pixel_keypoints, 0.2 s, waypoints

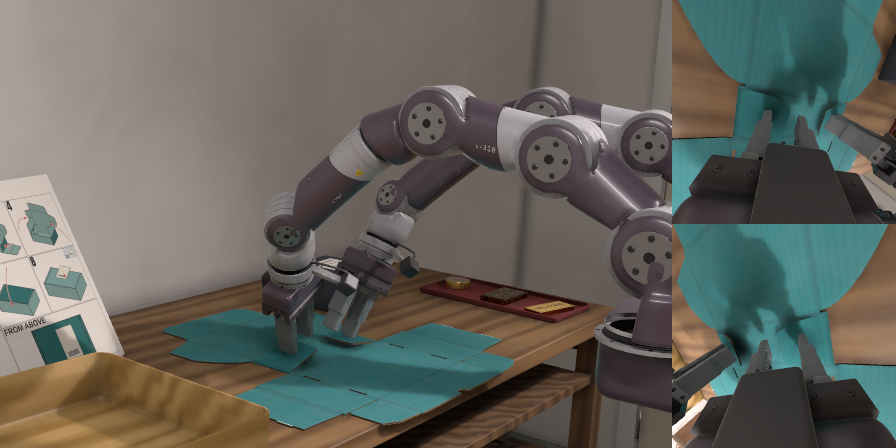R 8 165 1683, -43 90 -4, 57 31 76, 40. L -61 172 1583, 2 79 62, 52 -53 66, 34. Base. Camera 503, 5 -98 -18

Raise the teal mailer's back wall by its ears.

R544501501504597505528607509 L455589505471660505450694503 B500500500
